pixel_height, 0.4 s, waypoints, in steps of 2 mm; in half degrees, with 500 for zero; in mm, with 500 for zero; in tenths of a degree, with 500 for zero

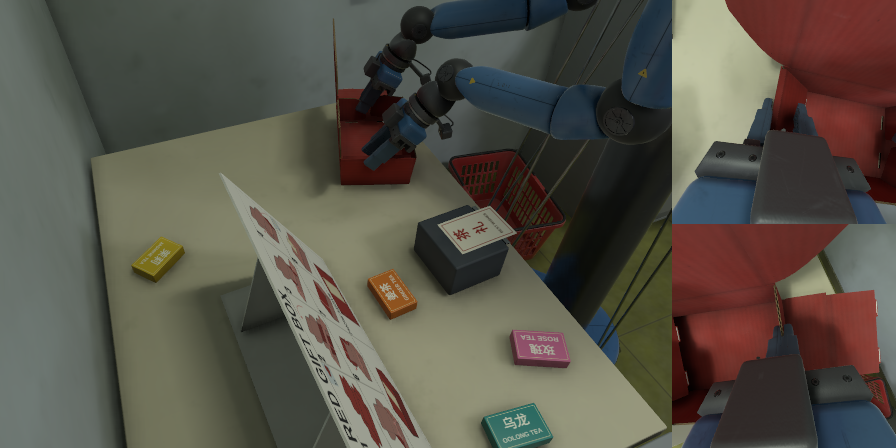R 63 693 1060, -49 87 -3, -7 0 100, 2. L 73 672 845, -66 75 -5, -7 1 100, 33. Base. Camera 1537, 0 72 70, 100 0 0

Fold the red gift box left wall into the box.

R360106421500500500502 L368155432500500499497 B500500500
